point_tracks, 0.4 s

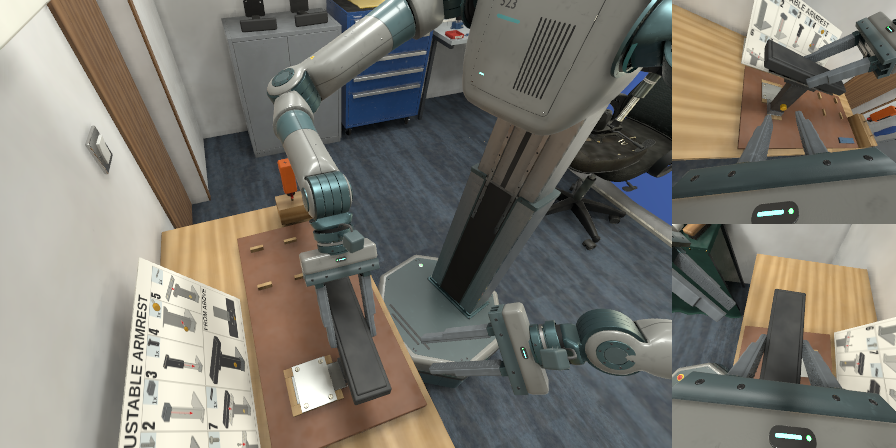R 29 201 591, 17 96 21, -96 21 -18, 64. L 178 236 590, -79 28 54, -27 -96 10, 43. Base. Camera 809, -1 -68 -74
0: (339.8, 271.5, 0.566)
1: (372.1, 326.2, 0.599)
2: (328.7, 338.7, 0.583)
10: (502.6, 347.2, 0.525)
11: (427.0, 335.0, 0.593)
12: (437.5, 369.5, 0.586)
base: (0.000, 0.000, 0.000)

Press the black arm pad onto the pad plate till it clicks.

0: (339.7, 276.2, 0.579)
1: (369.0, 330.3, 0.610)
2: (331.6, 341.0, 0.597)
10: (502.5, 347.0, 0.525)
11: (426.9, 334.8, 0.593)
12: (437.4, 369.3, 0.586)
